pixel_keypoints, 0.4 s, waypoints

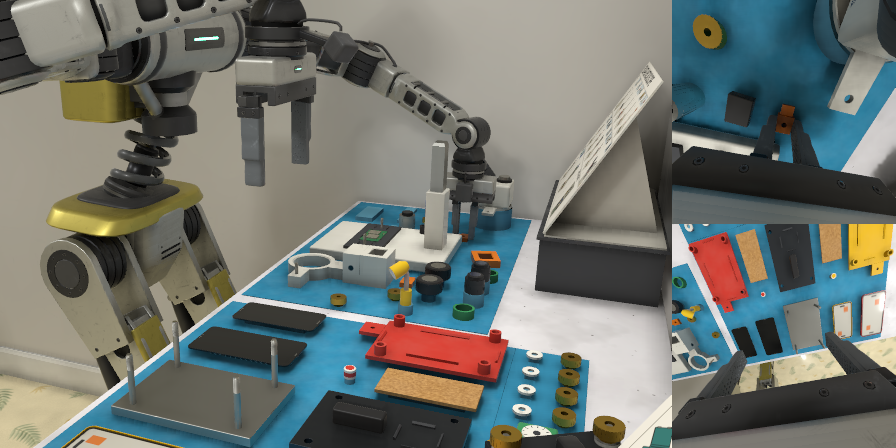R -65 -69 812, -1 96 30, -36 27 -89, 110. L 266 18 1483, -2 96 30, 95 11 -30, 21. Base. Camera 1211, 1 -96 -30

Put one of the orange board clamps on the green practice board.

R441248500 L631407494634493493618489494 B500500500
